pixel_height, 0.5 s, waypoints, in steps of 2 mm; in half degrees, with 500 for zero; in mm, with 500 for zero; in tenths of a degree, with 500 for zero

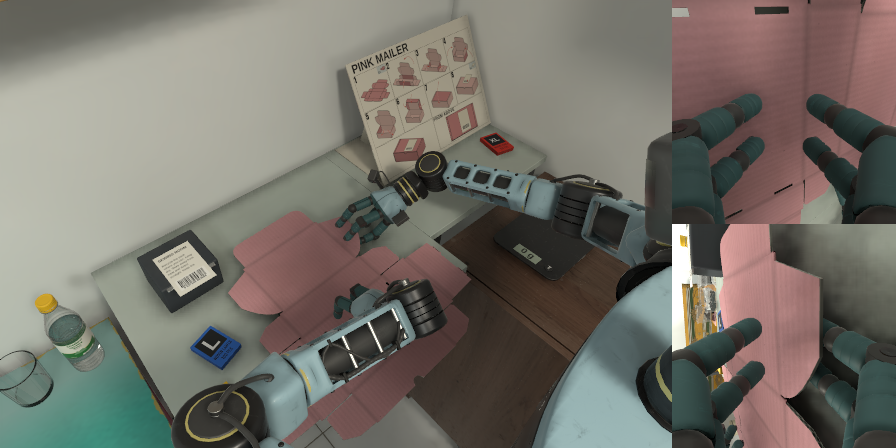R 23 753 696, -81 49 -33, 35 85 38, 30, tips 19 -23 131, 19 23 131, -19 23 131, -19 -23 131. L 26 738 467, -37 82 44, -52 -58 63, 30, tips 19 23 131, 19 -23 131, -19 -23 131, -19 23 131. Base. Camera 1639, -1 72 69, 100 1 0

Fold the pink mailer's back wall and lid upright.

R352228454522482509499i500500500r500500500 L345320437508501506501t500500500i500499501m500500500r500501500 B500500500
